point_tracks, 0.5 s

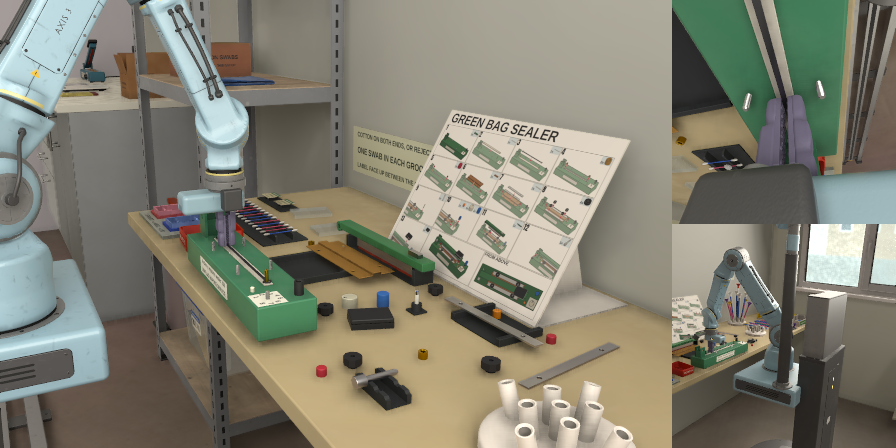R -187 24 1158, -1 96 29, -89 12 -43, 4. Base. Camera 417, 0 -96 -28
0: (223.5, 168.7, 1.123)
1: (232.9, 236.1, 1.163)
2: (219.7, 237.9, 1.152)
base: (0.000, 0.000, 0.000)

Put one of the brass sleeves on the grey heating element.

0: (225.0, 166.1, 1.123)
1: (236.7, 233.3, 1.165)
2: (218.8, 235.7, 1.151)
